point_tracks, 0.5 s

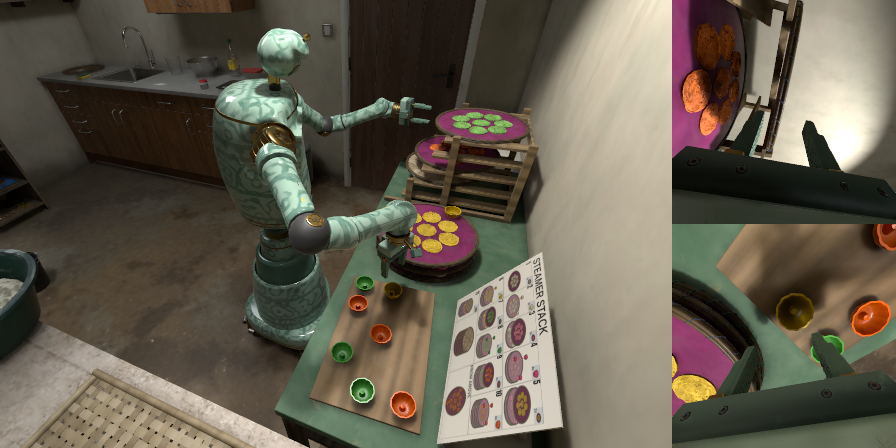R 180 136 1005, 2 77 63, -74 44 -51, 70. L 398 -475 1393, 87 28 -40, -4 -78 -63, 51. Base. Camera 837, -4 -78 -62
0: (396.0, 237.8, 0.929)
1: (401.4, 259.1, 1.028)
2: (382.7, 273.7, 0.982)
10: (400.3, 109.9, 1.441)
11: (427.8, 105.5, 1.370)
12: (425.5, 121.6, 1.415)
base: (0.000, 0.000, 0.000)

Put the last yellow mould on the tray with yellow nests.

0: (395.0, 252.3, 0.929)
1: (401.7, 273.6, 1.024)
2: (383.0, 288.7, 0.977)
10: (400.3, 109.9, 1.441)
11: (427.8, 105.5, 1.371)
12: (425.6, 121.6, 1.415)
